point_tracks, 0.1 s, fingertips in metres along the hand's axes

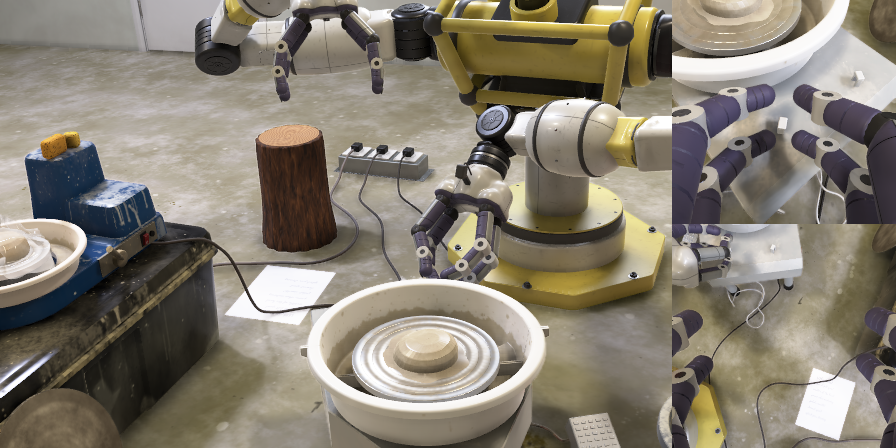R -13 -302 1854, 7 99 -11, -100 7 4, 180, tips 29 -103 234, 29 102 235, -29 102 235, -29 -102 235. L 208 100 1675, -40 87 -30, -83 -20 53, 19, tips 30 22 235, 29 -22 235, -29 -22 235, -29 22 235. Camera 1189, -8 -90 -44
0: (325.4, 29.9, 1.867)
1: (375.0, 79.9, 1.850)
2: (283.2, 87.2, 1.858)
3 thumb: (0.029, -0.103, 0.234)
4 index: (0.029, 0.102, 0.235)
5 middle: (-0.029, 0.102, 0.235)
6 ring: (-0.029, -0.102, 0.235)
10: (463.4, 221.2, 1.711)
11: (432.7, 271.9, 1.685)
12: (450.3, 276.6, 1.665)
13 thumb: (0.030, 0.022, 0.235)
14 index: (0.029, -0.022, 0.235)
15 middle: (-0.029, -0.022, 0.235)
16 ring: (-0.029, 0.022, 0.235)

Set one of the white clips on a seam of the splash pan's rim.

0: (325.4, 29.9, 1.867)
1: (375.1, 80.0, 1.850)
2: (283.1, 87.2, 1.858)
3 thumb: (0.029, -0.103, 0.235)
4 index: (0.029, 0.103, 0.234)
5 middle: (-0.029, 0.103, 0.234)
6 ring: (-0.029, -0.103, 0.234)
10: (465.6, 224.8, 1.717)
11: (432.0, 271.5, 1.681)
12: (449.5, 276.2, 1.660)
16 ring: (-0.029, 0.023, 0.235)
